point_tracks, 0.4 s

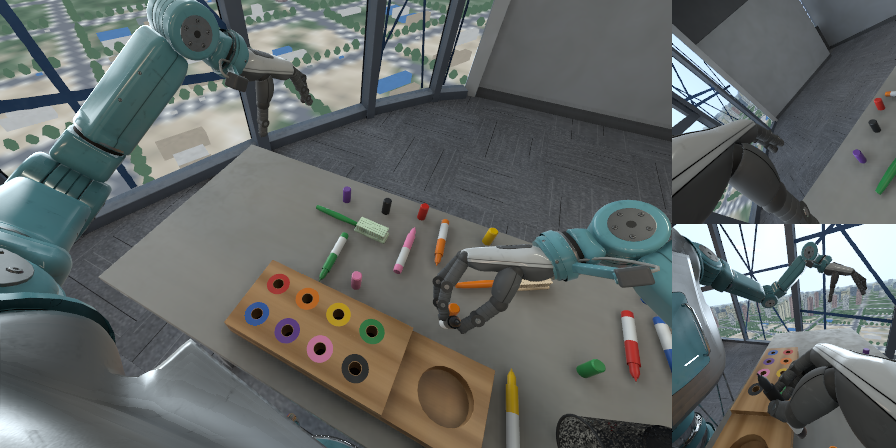R 162 127 413, -49 86 13, -78 -50 36, 12, tips 15 32 124, 21 59 125, 4 59 125. L -98 -214 584, 10 55 83, -67 66 -35, 96, tips 15 12 123, 21 -106 124, 4 -106 125. Base. Head 32 51. Camera 537, 0 -63 -77
0: (502.8, 241.0, 0.397)
1: (464.1, 322.7, 0.407)
2: (442.8, 308.5, 0.418)
3: (0.015, 0.032, 0.124)
4: (0.021, 0.059, 0.125)
5: (0.004, 0.059, 0.125)
10: (266.9, 49.7, 0.484)
11: (262.0, 129.4, 0.563)
12: (305.4, 97.8, 0.604)
13: (0.015, 0.012, 0.123)
14: (0.021, -0.106, 0.124)
15: (0.004, -0.106, 0.125)
base: (0.000, 0.000, 0.000)
head: (0.566, 0.886)

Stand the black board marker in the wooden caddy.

0: (440.8, 259.2, 0.403)
1: (394.4, 338.2, 0.385)
2: (381.7, 327.8, 0.393)
3: (0.017, 0.041, 0.121)
4: (0.020, 0.051, 0.123)
5: (0.004, 0.057, 0.124)
